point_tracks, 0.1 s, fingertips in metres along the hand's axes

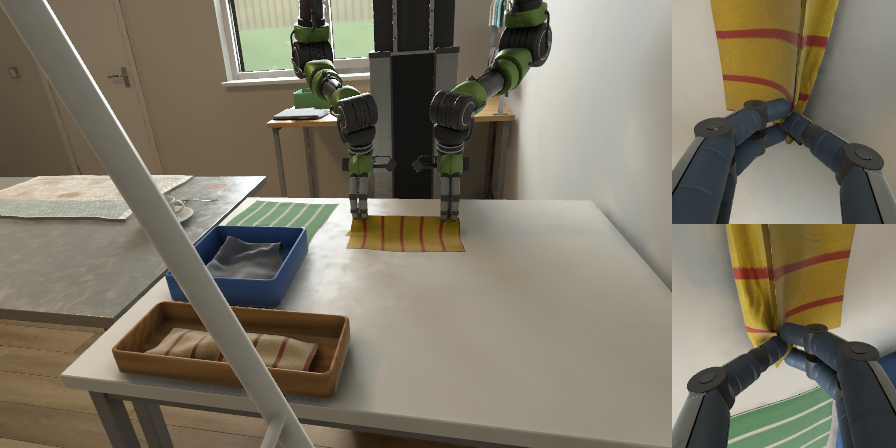R 59 -26 1012, -1 100 2, -20 2 -98, 0, tips 0 -6 144, 12 5 145, -12 6 146. L 260 -21 972, -1 100 2, 20 -1 98, 0, tips 0 8 145, 12 -4 146, -12 -3 146. Base. Camera 451, -7 -90 -42
0: (360.2, 162.2, 1.010)
1: (360.1, 212.4, 1.022)
2: (358.9, 212.3, 1.003)
3 thumb: (0.000, -0.006, 0.144)
4 index: (0.012, 0.005, 0.145)
5 middle: (-0.012, 0.006, 0.146)
10: (448.7, 161.8, 0.970)
11: (447.6, 214.0, 0.982)
12: (448.1, 214.0, 0.962)
13 thumb: (0.000, 0.008, 0.145)
14 index: (0.012, -0.004, 0.146)
15 middle: (-0.012, -0.003, 0.146)
base: (0.000, 0.000, 0.000)

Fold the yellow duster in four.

0: (360.7, 164.7, 1.022)
1: (360.8, 214.1, 1.038)
2: (359.6, 214.3, 1.018)
3 thumb: (0.000, 0.016, 0.131)
4 index: (0.012, -0.010, 0.137)
5 middle: (-0.012, -0.010, 0.137)
10: (448.6, 164.5, 0.981)
11: (447.5, 215.9, 0.996)
12: (448.0, 216.2, 0.977)
13 thumb: (0.000, -0.015, 0.131)
14 index: (0.012, 0.016, 0.136)
15 middle: (-0.012, 0.014, 0.137)
